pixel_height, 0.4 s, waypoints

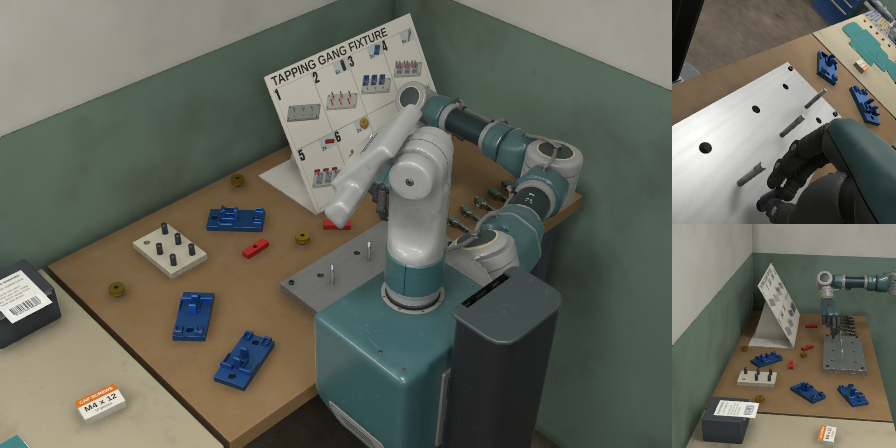R 111 1095 1405, -1 100 -7, -53 -6 -84, 4, tips 15 37 124, 23 58 125, 6 55 125, -10 42 57, -22 41 52. Base. Camera 1159, 0 62 78, 100 0 0

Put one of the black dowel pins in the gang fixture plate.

R392217052499500498496t501506498i499498499m500499499r500499502l500499502 B500500500
